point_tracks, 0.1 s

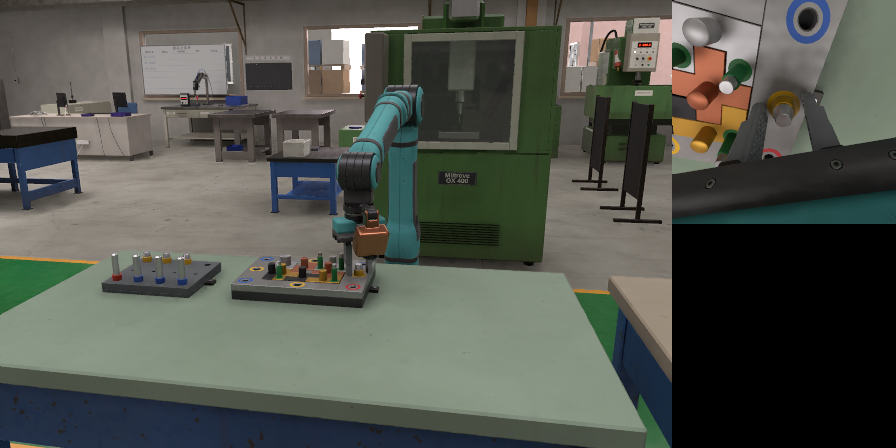R 52 102 1294, 1 97 26, 96 -8 26, 36. Camera 1331, -1 -97 -26
0: (357.8, 216.7, 1.263)
1: (346.0, 269.3, 1.287)
2: (369.8, 266.8, 1.302)

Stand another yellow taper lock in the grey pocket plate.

0: (356.6, 208.3, 1.258)
1: (344.8, 261.3, 1.282)
2: (368.7, 258.8, 1.296)
